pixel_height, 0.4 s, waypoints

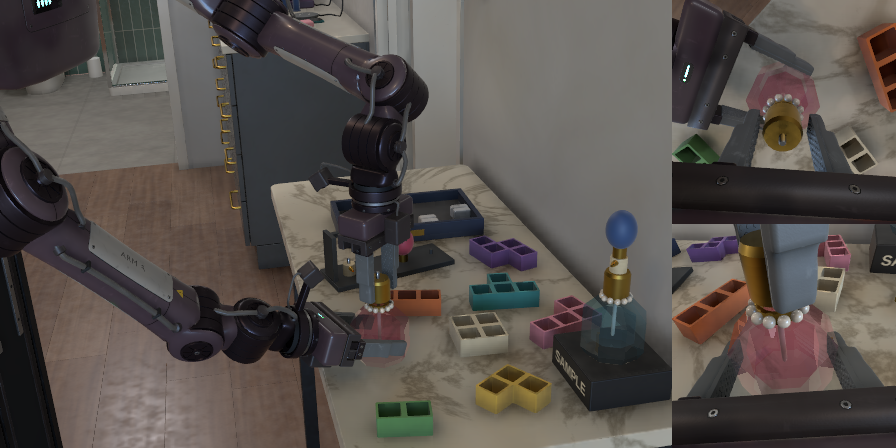R 30 623 1055, 82 34 45, 48 0 -88, 76. L 30 546 1056, 0 100 0, 62 0 79, 42. Base. Camera 657, -2 39 92, 100 5 0

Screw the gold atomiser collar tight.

R379333033500500500489 L378285111500500500478 B500500500
